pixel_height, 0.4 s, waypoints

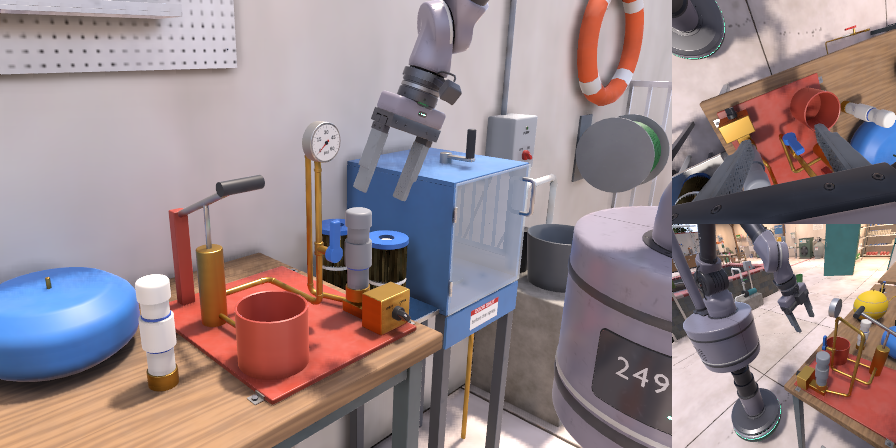R 75 213 863, -34 94 -7, -75 -32 -58, 80. Camera 499, 0 30 95, 100 0 0

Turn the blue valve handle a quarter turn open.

done
